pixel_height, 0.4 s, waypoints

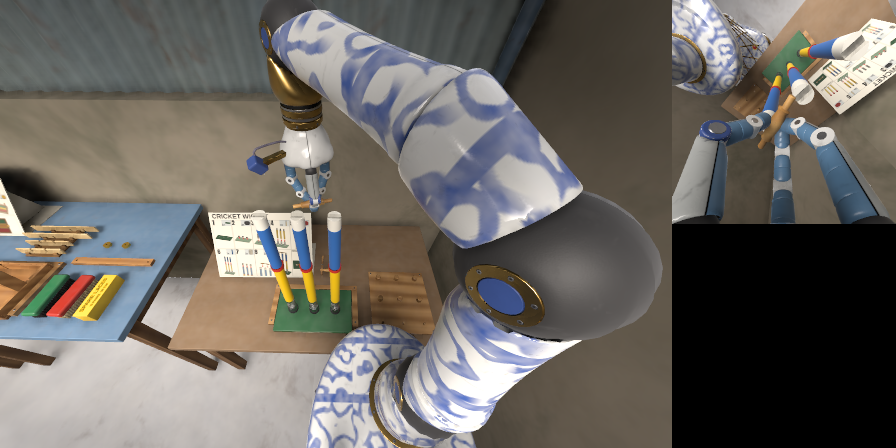R -49 300 340, 1 100 0, -23 0 97, 8, tips 0 -25 146, 5 0 147, -5 0 147. Base. Camera 917, 0 75 66, 100 0 0

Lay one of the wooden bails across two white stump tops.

R275199608500528501506t500511496i481491487m519491487 B500500500
